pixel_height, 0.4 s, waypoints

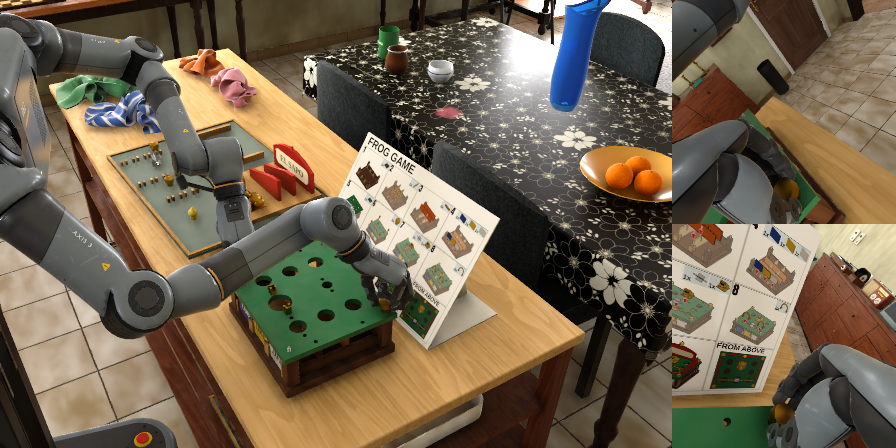R 88 851 947, -1 100 1, 100 1 -8, 18, tips 16 30 123, 25 63 124, 6 64 124, -14 43 56. L -211 852 1057, 1 100 1, -31 0 95, 17, tips 17 -31 123, 25 -65 125, 6 -64 124, -14 -42 56. Base. Camera 983, 0 58 82, 100 1 0

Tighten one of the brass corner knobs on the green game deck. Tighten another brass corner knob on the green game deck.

R386300131498590500485t503519494i499492497m500492497r500500500 L233264131500587501485t502483495i499511497m500509496r500499500 B500500500
